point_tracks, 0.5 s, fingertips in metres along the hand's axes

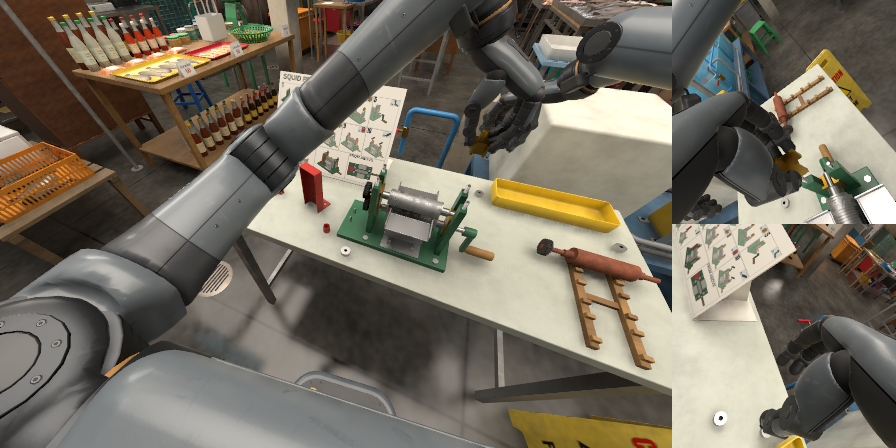R 380 -200 521, 0 64 77, -35 -72 60, 52, tips 17 12 123, 27 81 125, 6 81 125, -16 81 121. L 246 -140 372, -1 65 76, -94 -26 21, 19, tips 17 -28 123, 25 -64 125, 6 -64 125, -14 -61 121. Base. Head 14 50. Camera 1311, 0 -64 -77
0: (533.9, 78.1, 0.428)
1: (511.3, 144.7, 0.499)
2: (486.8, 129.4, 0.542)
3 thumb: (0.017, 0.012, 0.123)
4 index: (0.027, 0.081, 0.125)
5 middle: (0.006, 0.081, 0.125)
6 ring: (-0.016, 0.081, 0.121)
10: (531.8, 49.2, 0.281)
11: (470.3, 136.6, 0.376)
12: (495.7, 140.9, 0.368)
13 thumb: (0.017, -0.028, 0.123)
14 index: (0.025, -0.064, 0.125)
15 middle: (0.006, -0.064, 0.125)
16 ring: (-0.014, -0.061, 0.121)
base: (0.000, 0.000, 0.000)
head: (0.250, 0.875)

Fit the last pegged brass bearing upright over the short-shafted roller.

0: (533.7, 78.1, 0.428)
1: (511.2, 144.7, 0.499)
2: (486.6, 129.3, 0.542)
6 ring: (-0.016, 0.081, 0.120)
10: (516.0, 115.8, 0.336)
11: (469.9, 177.4, 0.431)
12: (484.4, 180.9, 0.425)
13 thumb: (0.017, -0.031, 0.122)
14 index: (0.025, -0.062, 0.124)
15 middle: (0.006, -0.063, 0.124)
16 ring: (-0.014, -0.060, 0.120)
